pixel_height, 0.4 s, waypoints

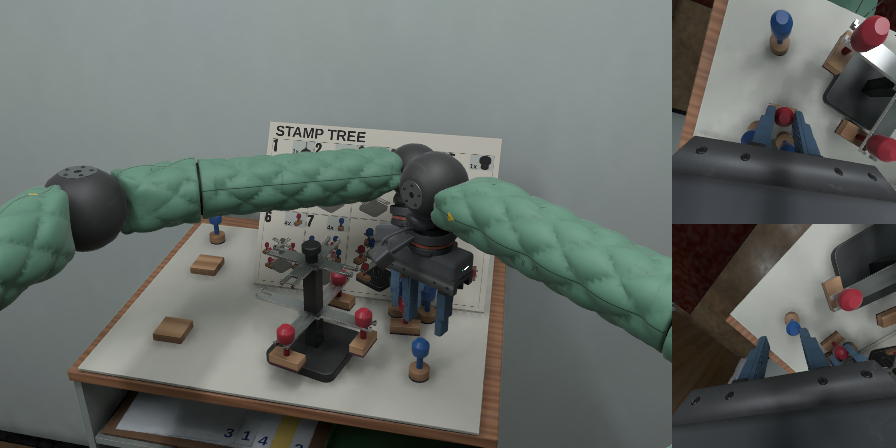R 120 596 818, 0 100 0, -74 0 67, 43. L 107 654 952, -6 93 -37, -99 -1 14, 25. Camera 726, -1 48 88, 100 1 0

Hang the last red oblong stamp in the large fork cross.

R425318129 L395267123500490500475
